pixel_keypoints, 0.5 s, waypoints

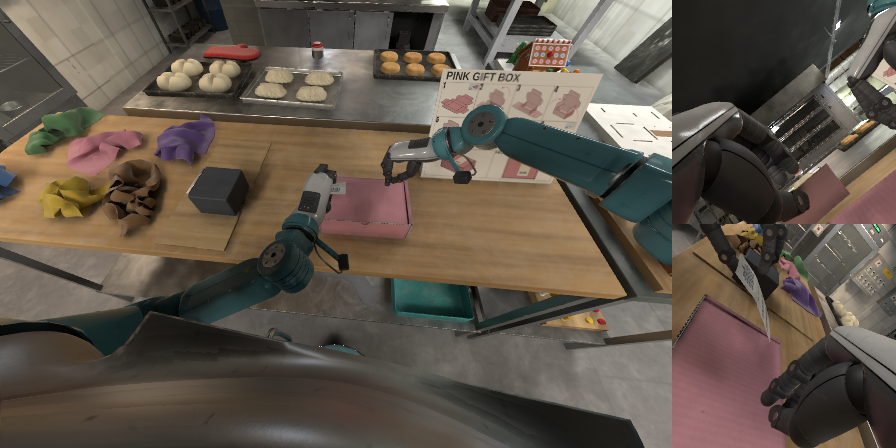R 141 -113 573, -16 48 86, -89 -44 8, 0, tips 12 42 121, 25 51 126, 3 51 126. L -14 -82 506, 19 -27 94, -11 95 29, 18, tips 15 -30 124, 21 -63 125, 4 -63 125. Base. Camera 541, 0 -55 -83

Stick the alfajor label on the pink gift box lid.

R583360518564420515557415515t500514494i497488496m500495497 L537431546534446540537417543t501501500i500500500m501500500 B500500500
